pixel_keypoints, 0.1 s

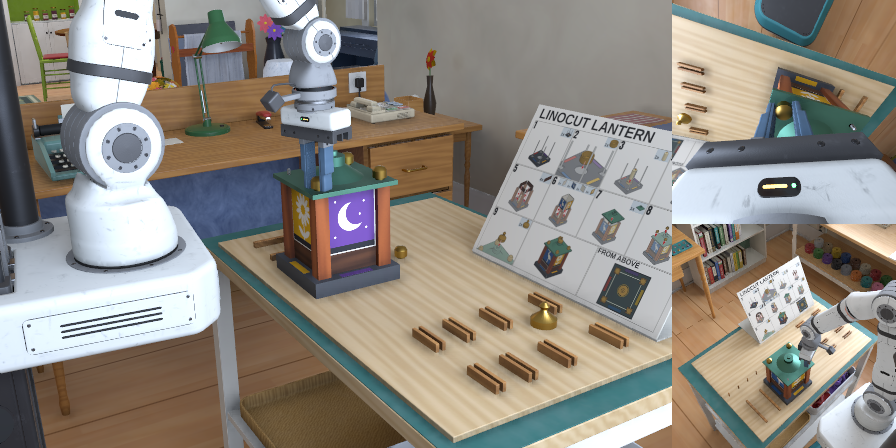R -29 -69 1245, 3 94 33, -76 -19 62, 23. Base. Camera 1368, -3 -94 -33

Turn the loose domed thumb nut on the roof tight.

R478326500495440496468431504
